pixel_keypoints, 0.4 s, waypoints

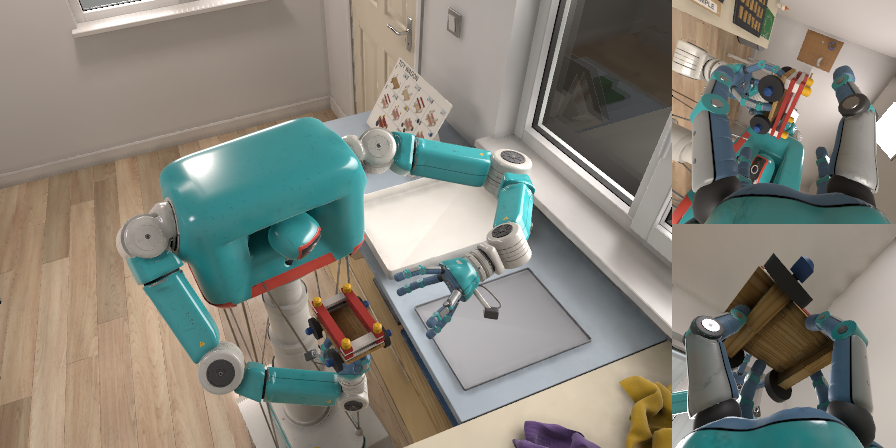R 22 212 1005, -7 -73 -67, 48 57 -67, 93, tips 0 -53 123, 39 0 123, 0 53 123, -42 0 124. L 152 154 982, -85 53 -8, 25 26 -93, 126, tips 0 71 124, 71 0 124, 0 -71 124, -71 0 124. Base. Camera 1203, -6 -73 -68

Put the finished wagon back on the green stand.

R513712500498636495523690505t500541489i449500466m510444480r542500482 L624519413583620453571564460t500502499i502500499m500498499r498500499 B500500500
